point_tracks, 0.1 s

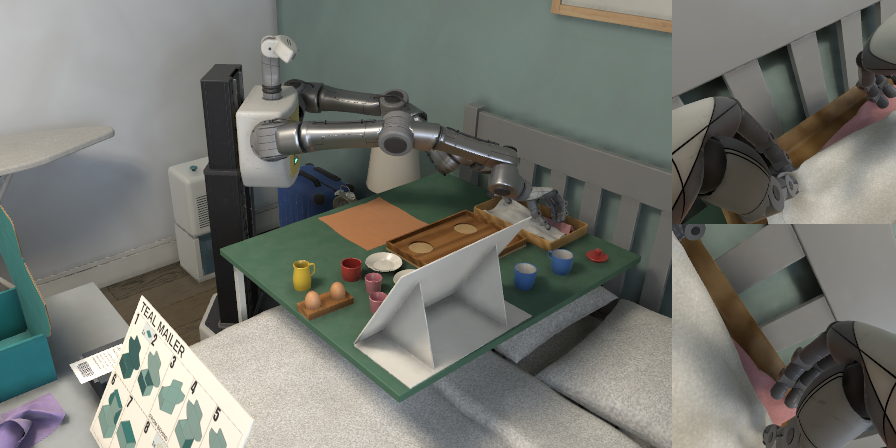R 656 -6 1997, 47 86 22, 77 -52 38, 24, tips 15 31 134, 24 71 135, 6 71 135, -11 72 131. L 557 -76 2121, 25 95 19, -94 28 -19, 0, tips 19 -52 131, 22 -65 136, 6 -58 134, -11 -56 132. Base. Camera 978, -1 -88 -47
0: (534.8, 186.7, 1.971)
1: (546.0, 224.7, 1.989)
2: (555.3, 217.2, 2.005)
3: (0.015, 0.031, 0.134)
4: (0.024, 0.071, 0.135)
5: (0.006, 0.071, 0.135)
6: (-0.011, 0.072, 0.131)
10: (500.2, 163.6, 2.098)
11: (504.8, 200.4, 2.119)
12: (510.3, 198.7, 2.123)
13: (0.019, -0.052, 0.131)
14: (0.022, -0.065, 0.136)
15: (0.006, -0.058, 0.134)
16: (-0.011, -0.056, 0.132)
base: (0.000, 0.000, 0.000)

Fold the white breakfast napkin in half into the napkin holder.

0: (532.5, 186.6, 1.984)
1: (545.4, 224.6, 1.991)
2: (554.2, 217.4, 2.011)
3: (0.016, 0.030, 0.134)
5: (0.006, 0.071, 0.136)
10: (499.8, 163.1, 2.103)
11: (504.8, 200.1, 2.119)
12: (510.3, 198.4, 2.123)
13: (0.022, -0.080, 0.114)
14: (0.021, -0.040, 0.125)
15: (0.006, -0.049, 0.129)
16: (-0.011, -0.057, 0.132)
